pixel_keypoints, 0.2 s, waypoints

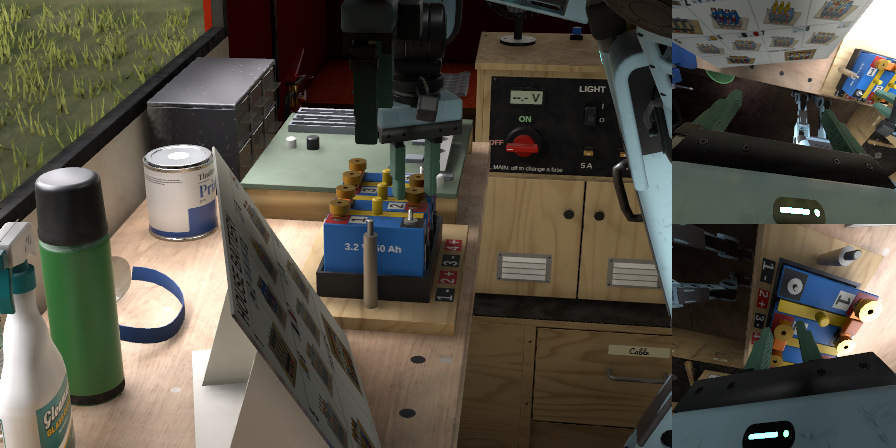R 103 -49 1456, 1 92 39, -95 14 -29, 33. L 39 -111 1102, 2 92 39, 17 -38 91, 110. Base. Camera 669, -2 -92 -39

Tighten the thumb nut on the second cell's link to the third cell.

R578314500589436508564452493 L537154500
